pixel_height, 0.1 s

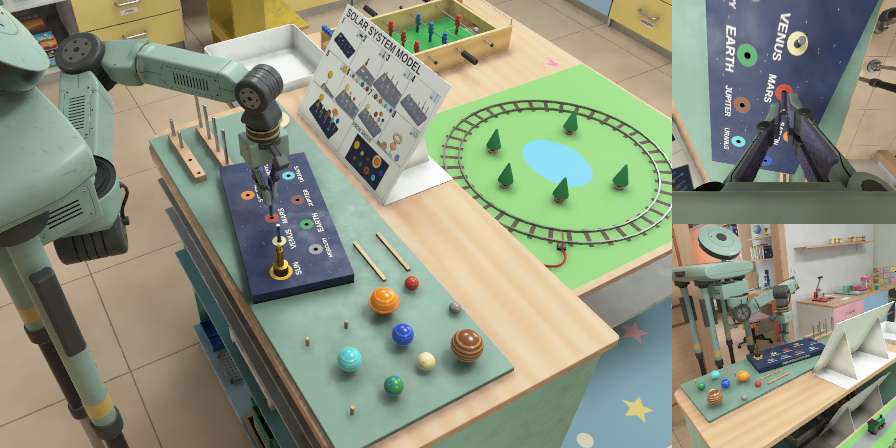R -141 926 1070, 0 100 0, -86 0 -51, 6. Base. Camera 1029, 0 69 73, 100 0 0

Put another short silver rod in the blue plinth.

R268193099500500500494 B500500500
